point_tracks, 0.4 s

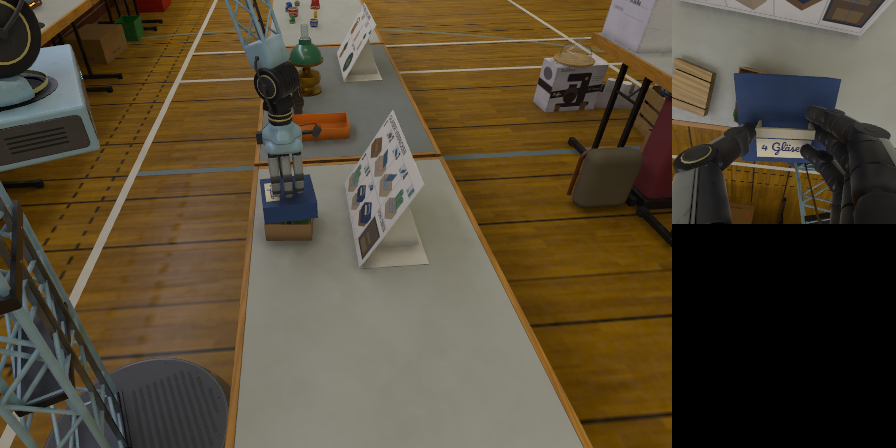R -135 -117 1280, 1 79 61, 19 60 -78, 74, tips 0 -48 176, 30 36 177, 0 49 179, -30 36 178. Base. Camera 893, -1 -79 -62
0: (281.5, 140.1, 1.206)
1: (283.5, 171.0, 1.316)
2: (287.0, 189.3, 1.243)
3: (0.000, -0.048, 0.176)
4: (0.030, 0.036, 0.177)
5: (0.000, 0.049, 0.179)
6: (-0.030, 0.036, 0.178)
base: (0.000, 0.000, 0.000)

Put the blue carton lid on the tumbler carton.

0: (269.8, 134.9, 1.256)
1: (274.7, 166.4, 1.360)
2: (272.4, 181.1, 1.297)
3: (0.000, -0.038, 0.175)
4: (0.030, 0.035, 0.177)
5: (0.000, 0.035, 0.177)
6: (-0.030, 0.035, 0.178)
